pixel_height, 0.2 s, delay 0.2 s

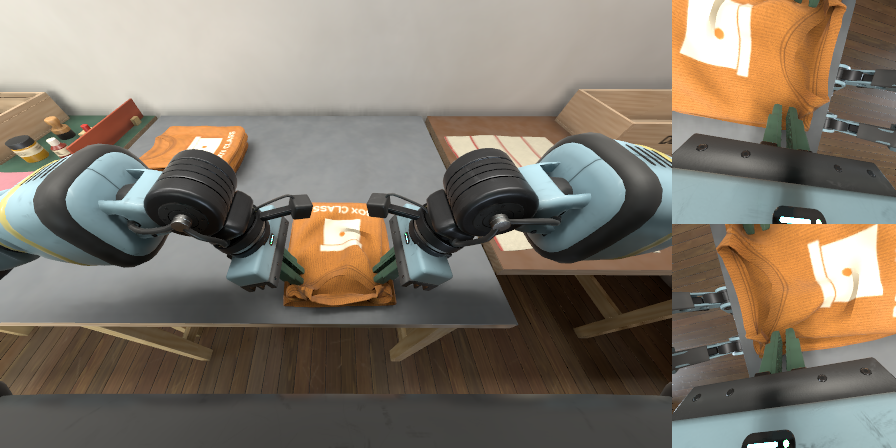R 79 360 172, -38 93 0, 0 0 100, 7. L -69 361 170, 38 93 -1, -1 -1 -100, 8. Base. Head 0 52. Camera 393, 0 79 62, 100 0 0

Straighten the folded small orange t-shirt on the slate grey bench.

R380273032500500500501 L296275029500500500501 B500500500 E500499
